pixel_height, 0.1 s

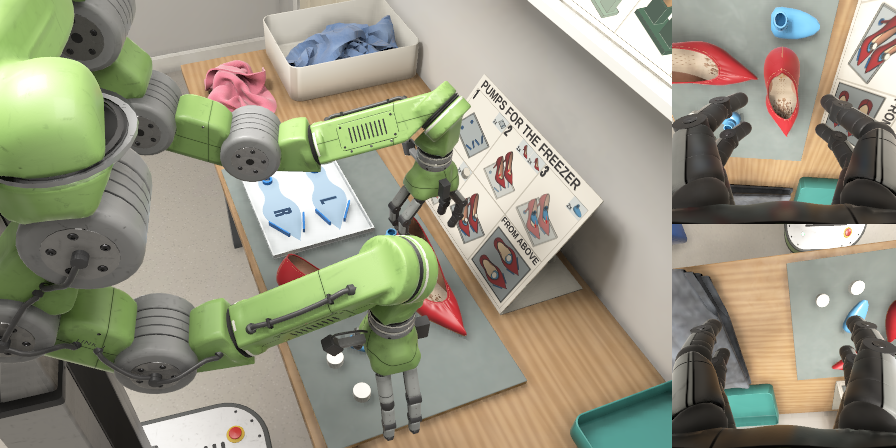R 68 826 480, 0 100 0, -26 0 96, 126, tips 18 -74 147, 18 74 147, -18 74 147, -18 -74 147. L 163 857 830, 0 100 0, 91 0 41, 76, tips 18 46 147, 18 -46 147, -18 -46 147, -18 46 147. Base. Camera 1041, 0 72 69, 100 0 0

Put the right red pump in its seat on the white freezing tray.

R383380216500500500500 L417215183500500500501t500501499i500500500m500499500r500500500 B500500500
